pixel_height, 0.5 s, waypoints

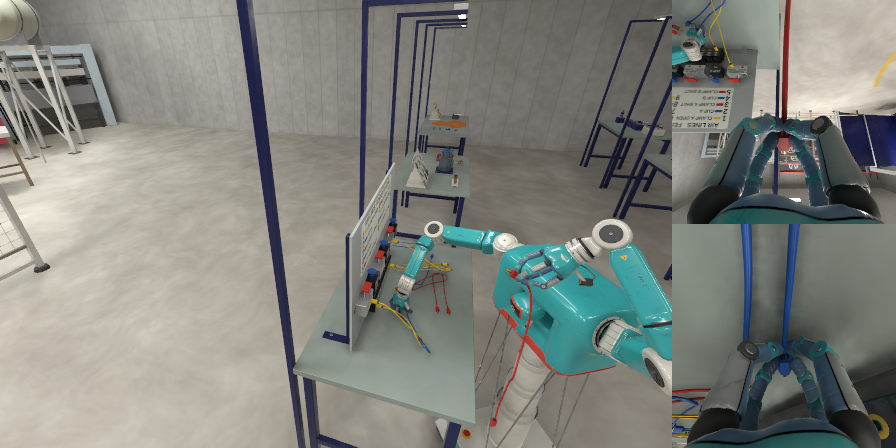R 293 1214 1282, -9 97 23, -89 -18 43, 15, tips 0 -9 122, 11 0 123, 0 19 122, -17 0 122. L 475 548 683, -65 73 21, 27 48 -83, 11, tips 0 8 120, 9 0 122, 0 -17 123, -16 0 123. Base. Camera 1230, -1 48 88, 100 2 0

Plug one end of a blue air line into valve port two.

R397303048500500500485t500509495i487500492m500487494r514500493 L522277681500500500489t500475480i463500463m500540464r540500465 B500500500
